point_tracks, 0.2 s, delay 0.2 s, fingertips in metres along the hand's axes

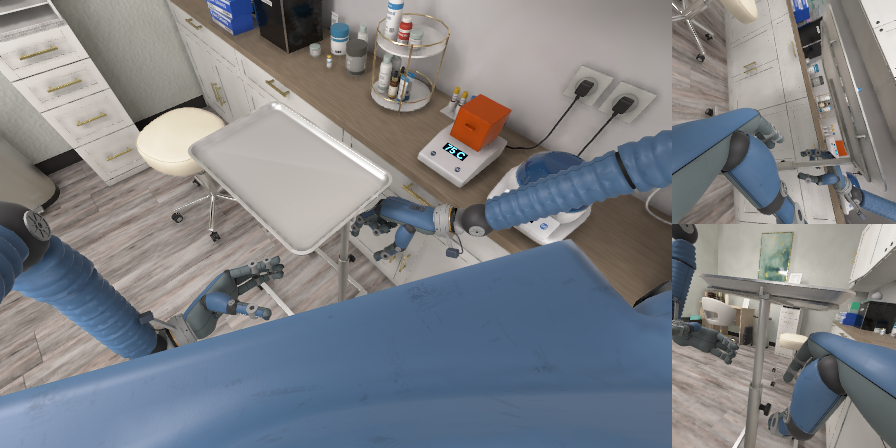R 98 56 911, -52 57 64, -69 -72 9, 45, tips 26 26 198, 27 124 199, 11 70 120, -18 65 107. L -180 167 804, 99 -13 -5, 3 56 -83, 154, tips 26 17 196, 37 -167 199, 7 -168 200, -22 -169 194. Head -16 56. Camera 1470, 0 -56 -83
0: (392.7, 218.5, 0.834)
1: (374.8, 249.2, 0.908)
2: (359.9, 233.6, 0.913)
3 thumb: (0.026, 0.026, 0.198)
4 index: (0.027, 0.124, 0.199)
5 middle: (0.011, 0.070, 0.120)
6 ring: (-0.018, 0.065, 0.107)
10: (224.6, 290.5, 0.811)
11: (262.3, 311.1, 0.732)
12: (272.6, 263.6, 0.876)
13 thumb: (0.026, 0.017, 0.196)
14 index: (0.037, -0.167, 0.199)
15 middle: (0.007, -0.168, 0.200)
16 ring: (-0.022, -0.169, 0.194)
head: (-0.278, 0.970)

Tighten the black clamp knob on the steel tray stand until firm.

done
